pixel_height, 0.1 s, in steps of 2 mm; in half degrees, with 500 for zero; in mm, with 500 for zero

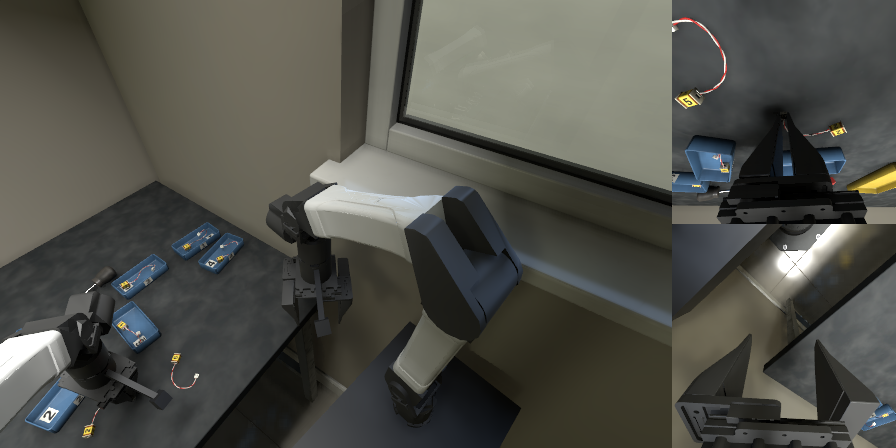R -33 578 333, 0 100 0, -100 0 -6, 75. L -396 691 234, -25 97 7, -27 -1 -96, 7. Camera 1510, 0 70 72, 100 0 0

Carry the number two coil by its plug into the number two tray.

R318318466500500500500 L122396417498512501495
